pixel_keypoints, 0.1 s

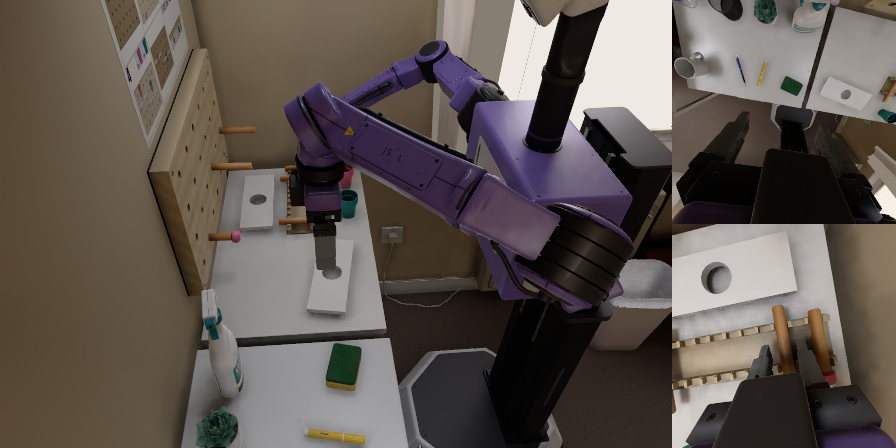R -108 -165 1578, -41 69 59, -6 -67 74, 37. L -18 21 778, 2 74 67, -7 -67 74, 94. Base. Camera 1723, -2 -74 -67

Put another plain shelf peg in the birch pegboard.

R480384509465436508465420508 L485426500 B500500500
